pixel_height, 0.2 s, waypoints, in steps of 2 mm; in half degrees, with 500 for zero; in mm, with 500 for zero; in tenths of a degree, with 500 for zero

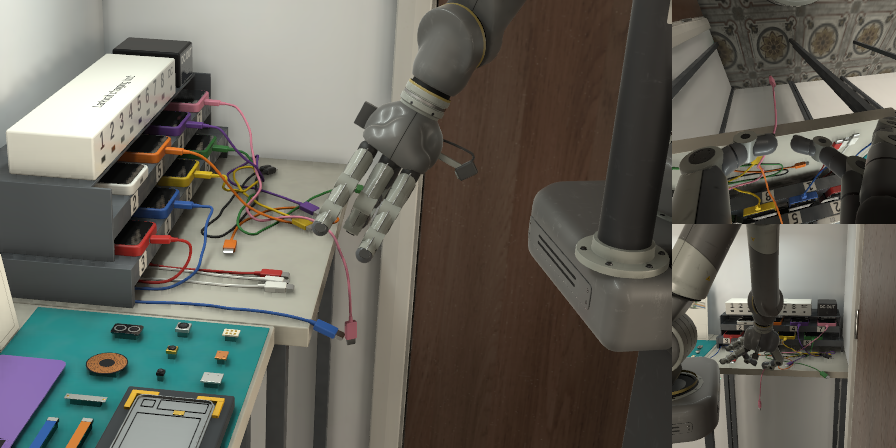R 45 541 1261, -43 89 -12, -16 -21 -96, 15, tips 0 -20 158, 30 121 160, 0 18 160, -30 124 157. Base. Camera 1415, 2 39 92, 100 -4 0

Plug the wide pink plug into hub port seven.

R351246423501502508499t500500500i500504496m500500500r500500500 B500500500
